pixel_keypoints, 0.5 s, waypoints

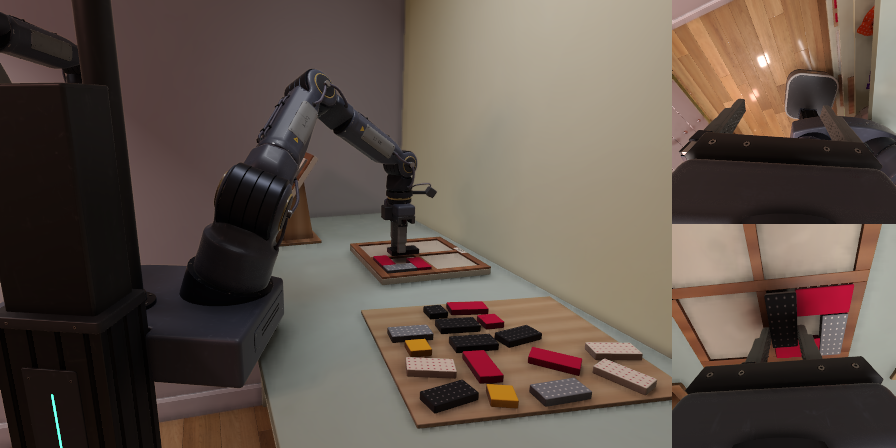R 168 59 1282, 1 97 25, 24 24 -94, 38. L -589 -161 1149, 1 97 24, 99 3 -13, 110. Base. Camera 436, -1 -97 -25

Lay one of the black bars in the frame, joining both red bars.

R562469501557529498564537504 L252324500 B500500500
